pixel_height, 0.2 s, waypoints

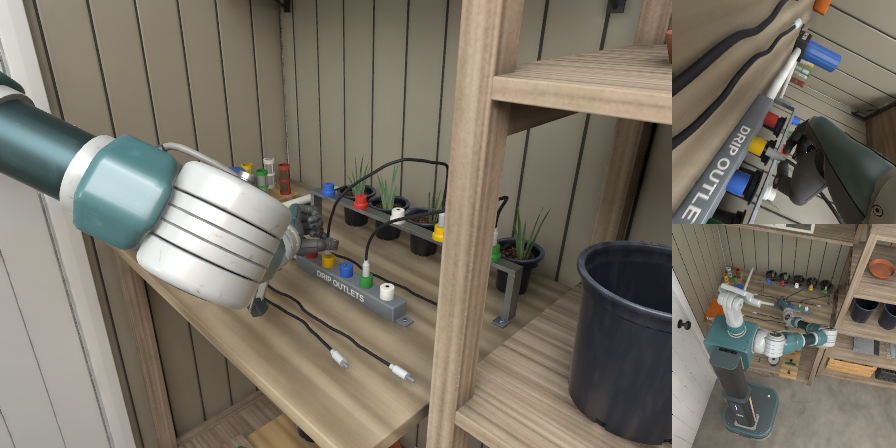R -13 396 816, 83 27 48, -50 -1 87, 3, tips 17 34 106, 18 61 108, 6 44 74, -10 40 66, -21 39 59. Base. Camera 480, -1 41 91, 100 2 0

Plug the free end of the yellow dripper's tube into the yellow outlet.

R331237084500500500497t500503500i501495500m500500500r500500501l500500499 B500500500
